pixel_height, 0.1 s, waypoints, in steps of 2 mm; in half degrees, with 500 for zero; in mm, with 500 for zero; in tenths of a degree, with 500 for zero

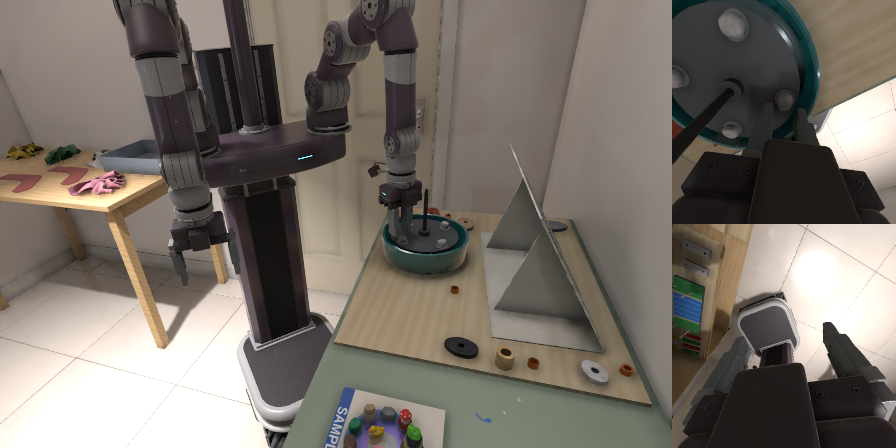R -286 433 636, 0 100 0, -96 0 -29, 94. L 132 463 831, 0 100 0, -87 0 -49, 27. Base. Camera 1367, -3 47 88, 100 6 0

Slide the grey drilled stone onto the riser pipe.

R210270468500501500500 L390212466502484502532 B500500500
